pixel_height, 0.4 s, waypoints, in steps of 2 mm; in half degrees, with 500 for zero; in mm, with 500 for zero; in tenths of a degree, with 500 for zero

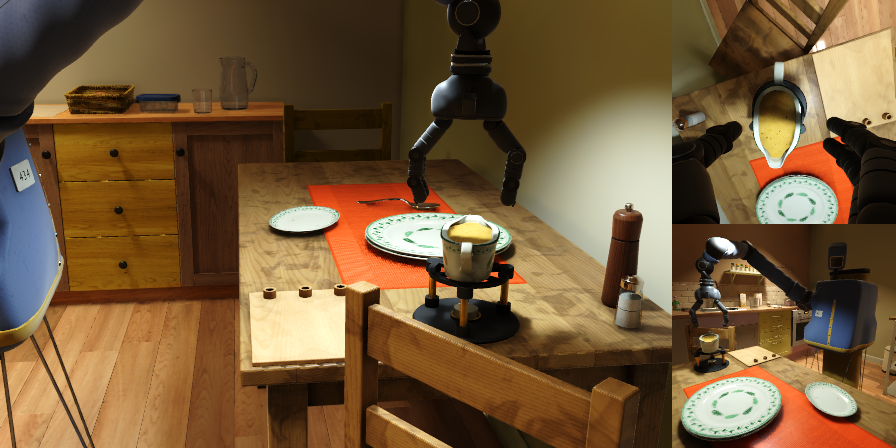R 199 283 1126, 0 100 -3, -97 0 23, 110, tips 0 -67 176, 15 65 178, -15 65 178. Base. Camera 1254, 0 29 96, 100 -1 0

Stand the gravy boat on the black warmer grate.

R420187491500500500501i500500500m500500500 B500500500
